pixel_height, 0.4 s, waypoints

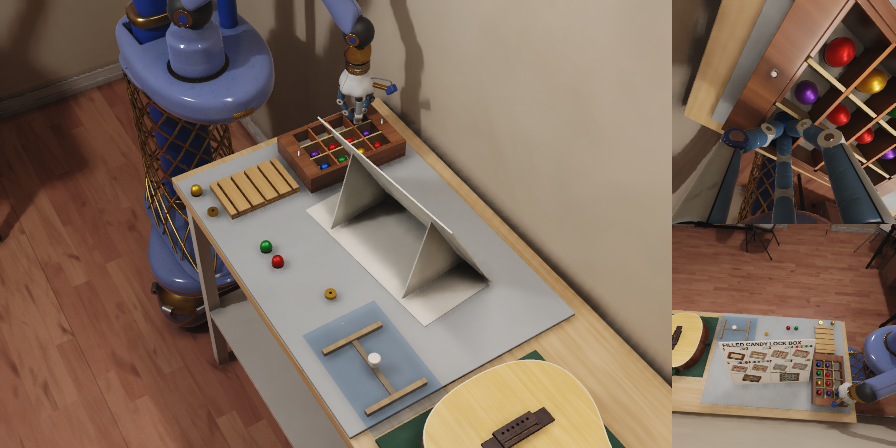R 49 1377 1640, -1 100 0, -81 0 -59, 4, tips 0 -10 147, 9 5 147, -8 5 147. Base. Camera 1441, 0 73 68, 100 0 0

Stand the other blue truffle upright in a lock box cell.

R356115064500500500499t500500501i499499500m499500500 B500500500
